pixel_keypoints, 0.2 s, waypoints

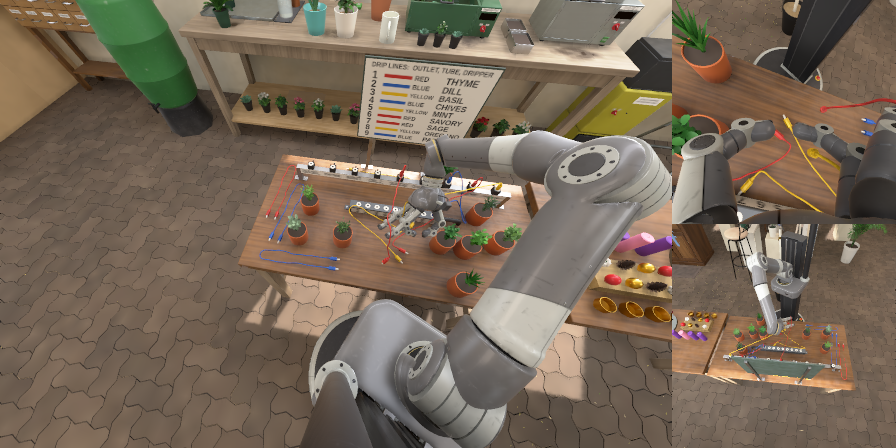R 288 40 780, -9 93 37, -98 -3 -18, 21, tips 0 -23 158, 30 126 156, 0 21 160, -30 131 150. Base. Head 35 61. Camera 858, 0 -49 -87

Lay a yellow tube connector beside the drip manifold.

R588467500584516499577516501t500500500i500509488m500500500r500503493 B500500500
